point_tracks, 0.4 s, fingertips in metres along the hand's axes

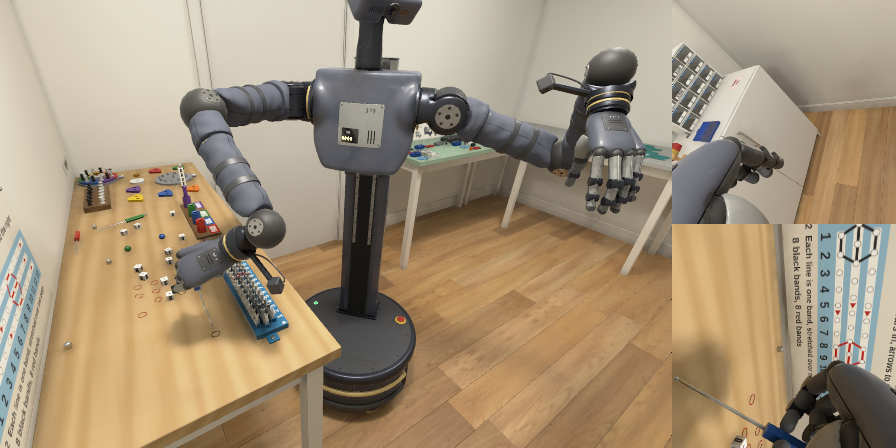R -298 122 684, -52 35 78, -72 31 -62, 1, tips 18 34 106, 18 56 108, 7 44 66, -10 42 59, -22 40 54. L 442 -58 587, -3 88 47, 25 -44 86, 96, tips 15 12 123, 21 -106 124, 4 -106 125, -13 -107 122, -28 -104 102. Base. Camera 530, 3 -88 -47
0: (204.4, 267.6, 0.590)
1: (197.5, 279.3, 0.690)
2: (187.3, 283.6, 0.677)
3 thumb: (0.018, 0.034, 0.106)
4 index: (0.018, 0.056, 0.108)
5 middle: (0.007, 0.044, 0.066)
6 ring: (-0.010, 0.042, 0.059)
7 little: (-0.022, 0.040, 0.054)
10: (609.1, 122.1, 0.531)
11: (569.4, 180.1, 0.637)
12: (595.1, 203.5, 0.537)
13 thumb: (0.015, 0.012, 0.123)
14 index: (0.021, -0.106, 0.124)
15 middle: (0.004, -0.106, 0.125)
16 ring: (-0.013, -0.107, 0.122)
17 little: (-0.028, -0.104, 0.102)
base: (0.000, 0.000, 0.000)

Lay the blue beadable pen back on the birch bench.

0: (201.4, 267.0, 0.588)
1: (196.2, 280.6, 0.689)
2: (186.5, 284.3, 0.676)
3 thumb: (0.018, 0.036, 0.106)
4 index: (0.019, 0.054, 0.107)
5 middle: (0.007, 0.045, 0.066)
10: (609.0, 122.0, 0.531)
11: (569.4, 180.0, 0.637)
12: (595.0, 203.4, 0.537)
